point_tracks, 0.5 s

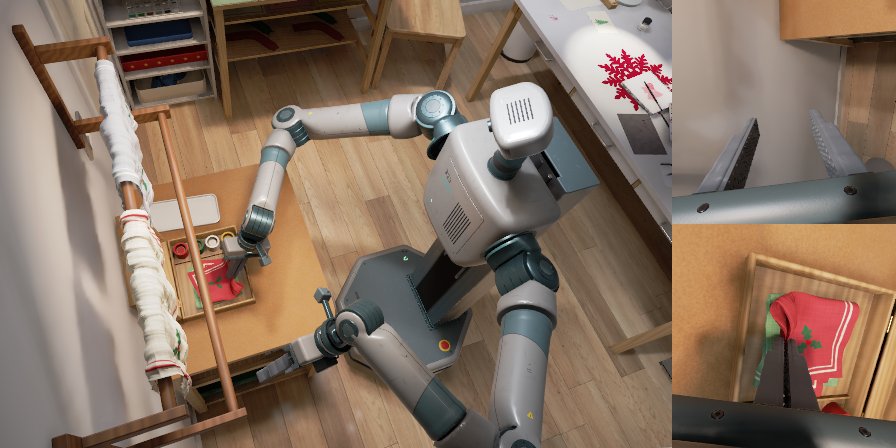R -310 148 1476, -42 60 68, -82 7 -56, 3. L -125 307 1037, -65 51 57, 64 -4 77, 61. Base. Camera 1448, 13 -46 -88
0: (242.5, 250.4, 1.393)
1: (234.3, 272.4, 1.482)
2: (227.2, 273.4, 1.469)
10: (310.8, 349.2, 0.969)
11: (289.0, 364.9, 1.068)
12: (260.5, 375.4, 1.006)
base: (0.000, 0.000, 0.000)

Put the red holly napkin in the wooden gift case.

0: (250.7, 250.1, 1.413)
1: (234.0, 273.0, 1.485)
2: (228.3, 273.2, 1.471)
10: (310.8, 349.2, 0.969)
11: (289.0, 364.9, 1.069)
12: (260.5, 375.4, 1.006)
